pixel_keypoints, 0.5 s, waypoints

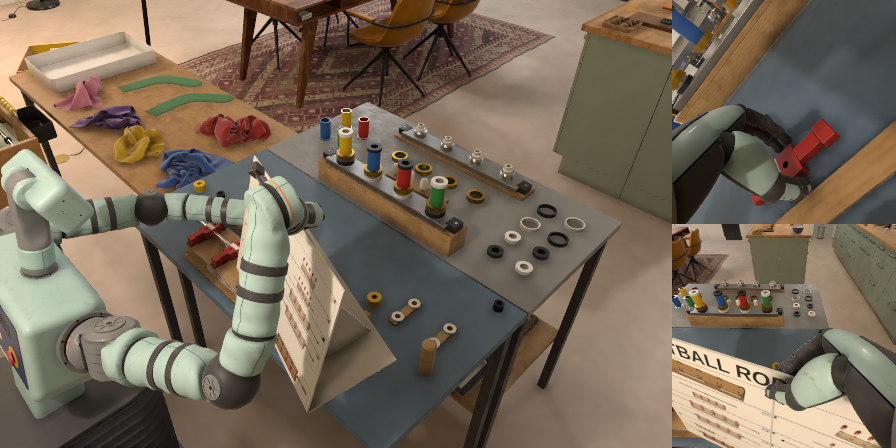R -78 -3 1010, -41 24 88, 89 -9 44, 0, tips 13 32 104, 18 42 106, 3 43 104. L -122 74 1614, 0 77 63, -72 44 -54, 42, tips 13 -12 104, 18 -67 105, 3 -67 105. Base. Camera 1089, 0 -77 -64

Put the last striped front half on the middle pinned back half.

R481469499451497499461496499t502511496i499492497m500496498 L455489500450543502464530499t500494500i500505500m500505500 B500500500
